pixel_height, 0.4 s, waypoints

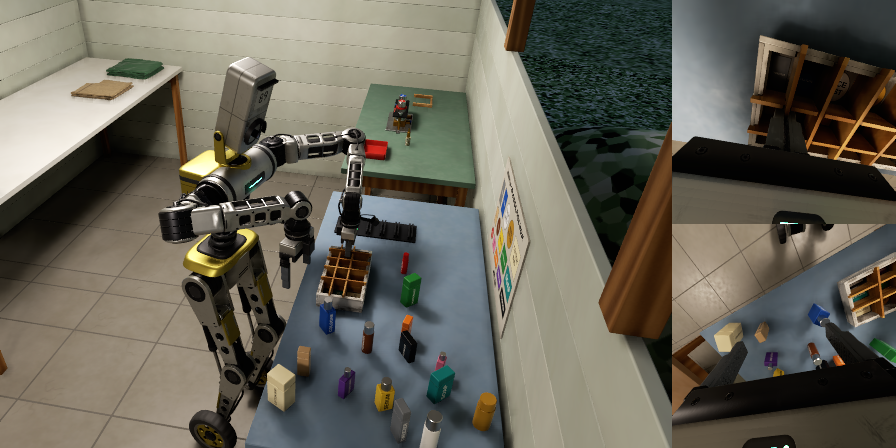R -64 915 1170, 0 100 0, 41 0 91, 110. L 96 1127 1560, 0 100 0, -16 0 -99, 4. Base. Camera 1189, 2 54 84, 100 -5 0

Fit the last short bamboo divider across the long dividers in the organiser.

R296270275 L347254054500500500496
